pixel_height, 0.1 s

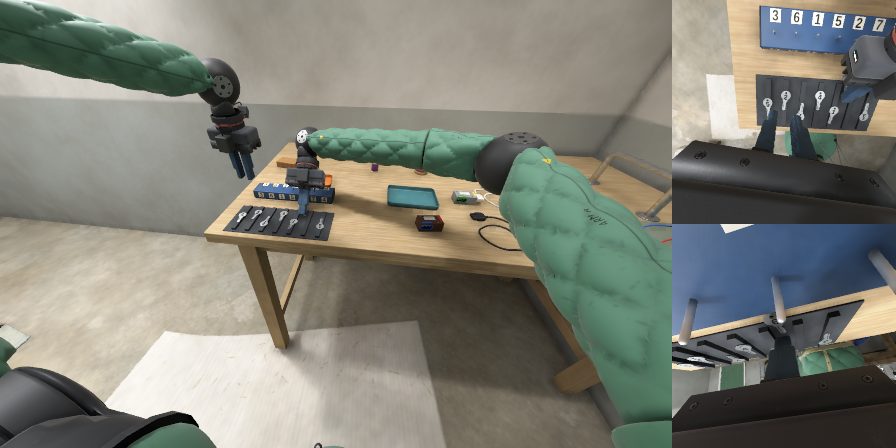R -99 381 552, -10 76 -65, 99 0 -15, 0. L -243 265 558, 2 100 6, 95 0 -30, 20. Camera 405, 0 62 79, 100 0 0

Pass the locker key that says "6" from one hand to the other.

R303206027 L245173139
